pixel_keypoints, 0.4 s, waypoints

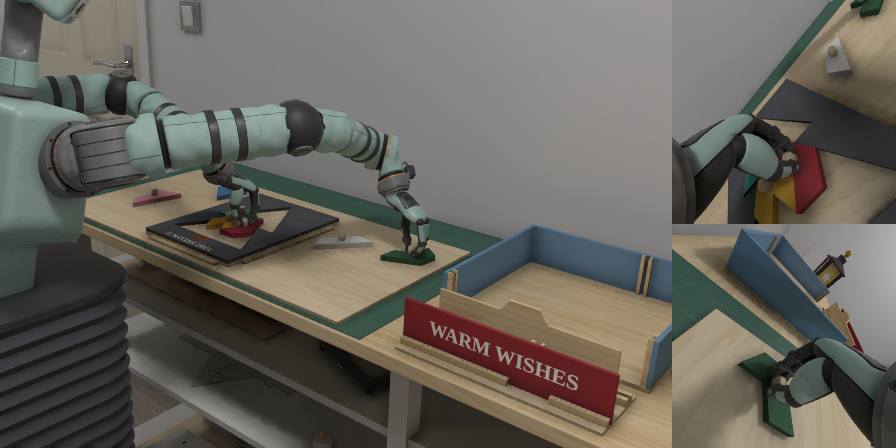R 152 48 1530, -2 94 35, 56 30 -77, 8, tips 13 28 104, 21 47 105, 6 51 105. L -193 -8 1628, -2 94 34, -70 23 -68, 9, tips 13 -29 105, 20 -49 105, 5 -51 105. Base. Camera 1409, 2 -94 -35

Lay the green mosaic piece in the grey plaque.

R579442498571525496579530500t501509497i499496499m500496499 L407415502405498503412494500t500492498i499503499m500505499 B500500500
